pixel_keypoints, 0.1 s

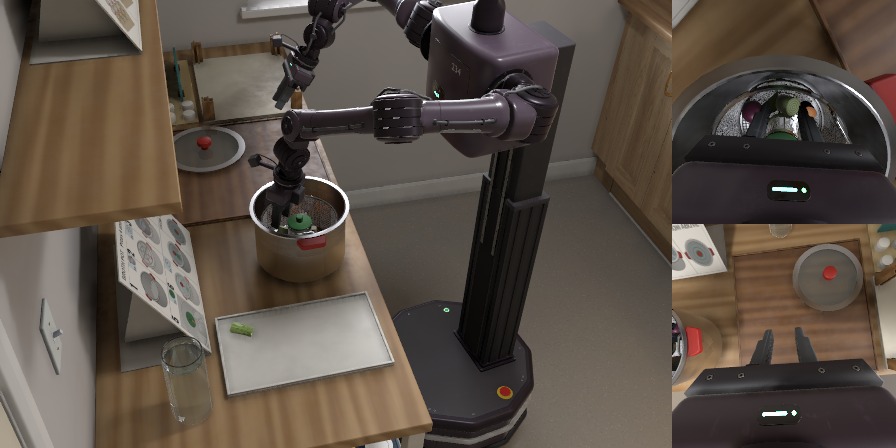R -152 -327 1969, -53 72 46, -21 -63 75, 31. L -136 -15 1824, -17 70 69, 45 -57 69, 40. Base. Camera 1263, 1 -77 -64

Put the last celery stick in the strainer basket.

R465260500 L450415478449459481436482478 B500500500
